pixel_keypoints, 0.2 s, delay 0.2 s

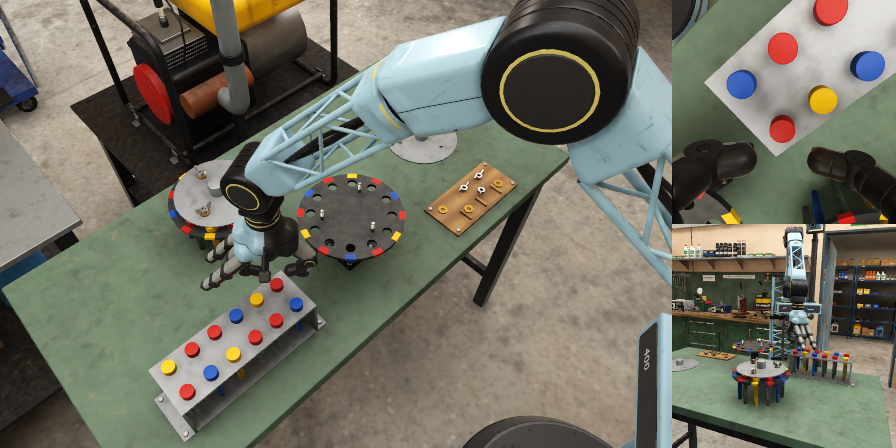R -120 94 1014, 1 59 81, -100 1 0, 38, tips 0 -33 158, 30 123 159, 0 28 160, -30 123 159. Base. Camera 1036, 0 -59 -80

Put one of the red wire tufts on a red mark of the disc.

R430518501450571500423571500t500503499i500503497m500499500r500502498 B500500500
